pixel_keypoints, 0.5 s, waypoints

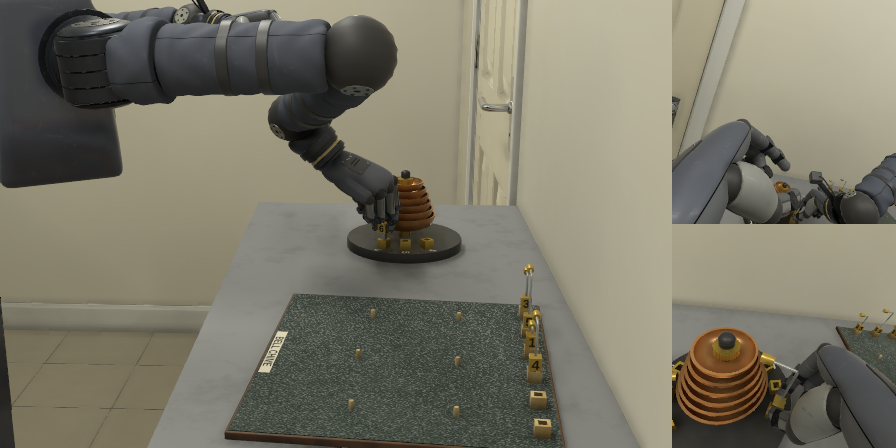R 74 0 1521, 23 82 53, 85 10 -52, 2, tips 16 34 124, 16 58 126, 7 45 63, -10 43 56, -22 42 51. L -112 -305 1654, 31 59 -74, -93 37 -9, 11, tips 15 -28 124, 15 -65 126, 6 -43 74, -10 -40 67, -21 -39 59. Base. Camera 491, 0 -96 -29

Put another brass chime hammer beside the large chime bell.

R530405501541501500551502502t501513496i502486495m500500500r500500500l501499500 L417187500424238500443226500t500500500i500500500m500500500r500500500l500500500 B500500500
